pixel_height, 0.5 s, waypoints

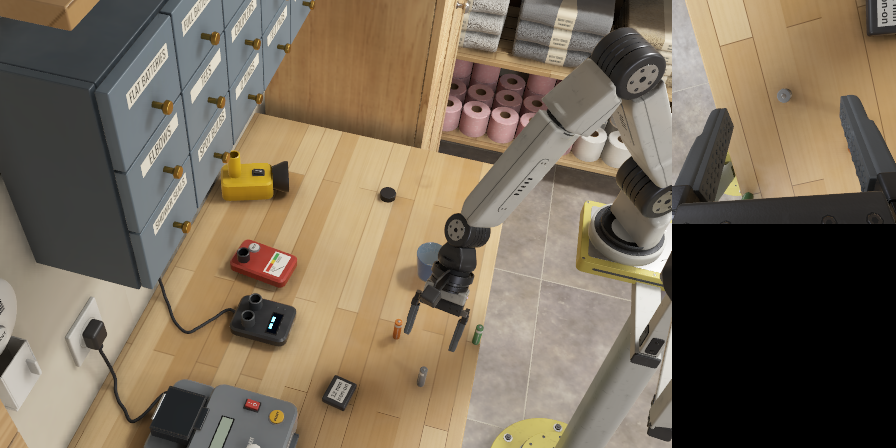R 203 1055 709, -24 83 -51, -91 -1 41, 68. Camera 1190, 3 74 67, 100 -4 0

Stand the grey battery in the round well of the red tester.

R436333116501503498500
